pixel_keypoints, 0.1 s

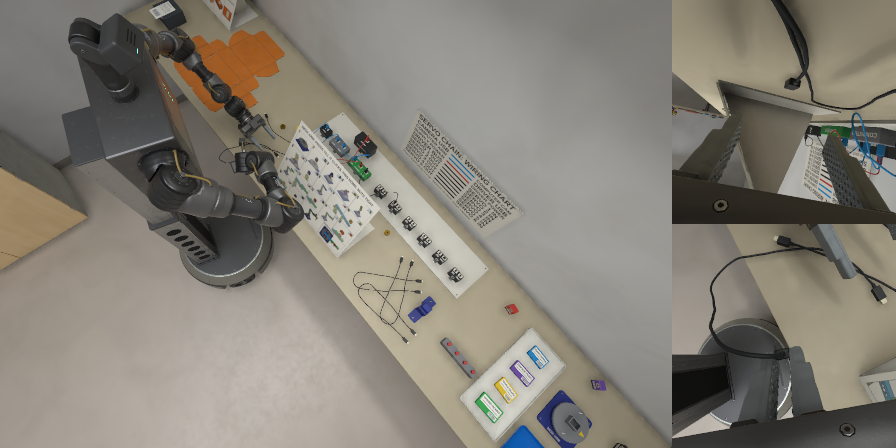R -391 -258 1506, -23 -13 96, 92 -36 17, 12. L -323 -384 1633, 64 71 29, 65 -71 28, 72. Base. Camera 2284, 6 -32 -94

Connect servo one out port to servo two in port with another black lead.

R409408500407411501412409499 L416343504440368502424384503 B500500500
